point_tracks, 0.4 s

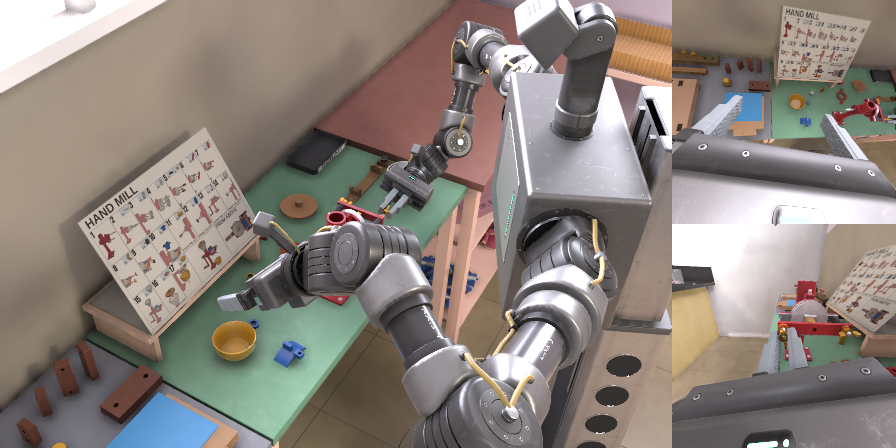R 113 -30 1688, -51 56 -65, -83 -52 20, 12. L -114 83 1115, -55 16 82, 68 -47 56, 110. Base. Camera 1908, 0 -76 -65
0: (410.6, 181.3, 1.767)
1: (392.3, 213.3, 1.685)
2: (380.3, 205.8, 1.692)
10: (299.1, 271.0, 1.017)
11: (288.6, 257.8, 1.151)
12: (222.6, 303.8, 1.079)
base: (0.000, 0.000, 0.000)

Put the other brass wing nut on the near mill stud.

0: (409.0, 183.5, 1.762)
1: (388.3, 214.3, 1.681)
2: (380.7, 209.5, 1.685)
10: (298.8, 271.1, 1.017)
11: (288.4, 257.9, 1.151)
12: (222.4, 303.9, 1.079)
